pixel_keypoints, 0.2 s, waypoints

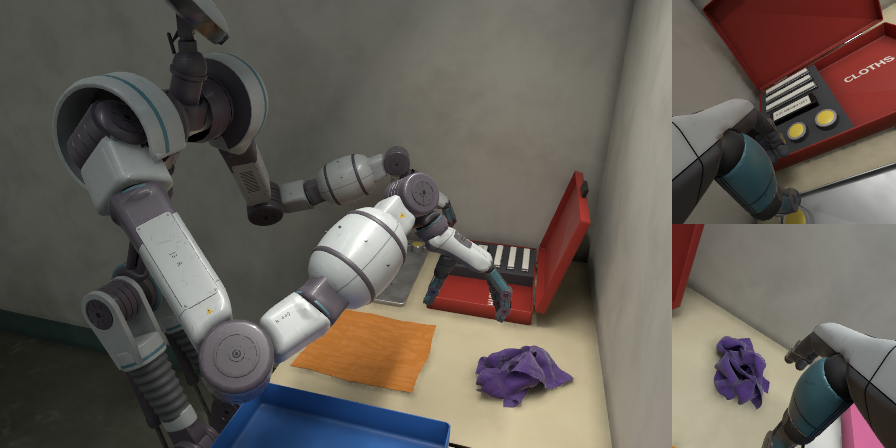R 260 160 1168, 0 92 38, 94 12 -30, 119, tips 21 -14 152, 30 130 154, 6 130 155. L 303 24 1823, 2 93 38, -99 -4 16, 47, tips 21 -25 153, 29 -92 154, 6 -92 155. Base. Camera 802, 0 -92 -38

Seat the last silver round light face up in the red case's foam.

R631536500593608500662625500 L581463520569515518592516521t500500500i500500501 B500500500
